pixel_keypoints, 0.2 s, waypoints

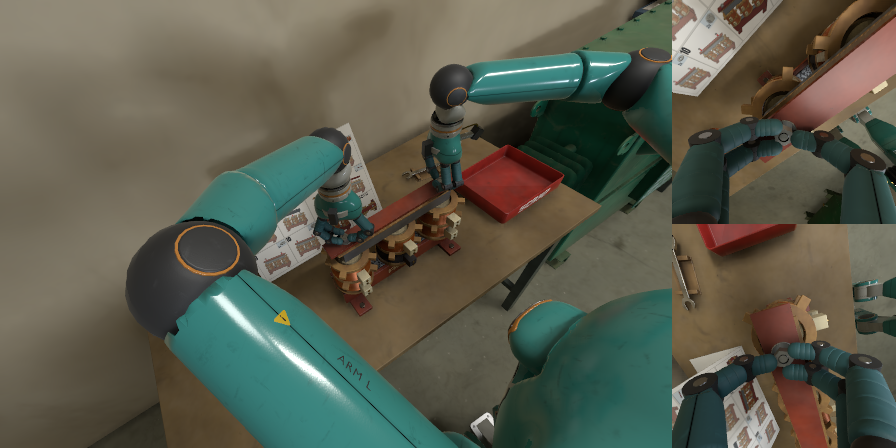R 240 -96 712, 17 61 78, 31 72 -63, 7, tips 0 -15 129, 12 12 131, -12 6 130. L 19 34 654, 14 63 76, 97 8 -24, 7, tips 0 15 129, 12 -10 130, -12 -9 130. Base. Camera 755, -16 -62 -77

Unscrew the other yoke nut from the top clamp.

R607375497598435493606440502t500507496i500495497m500498499 L500463499512518506504523493t500494497i500505498m500502499 B500500500
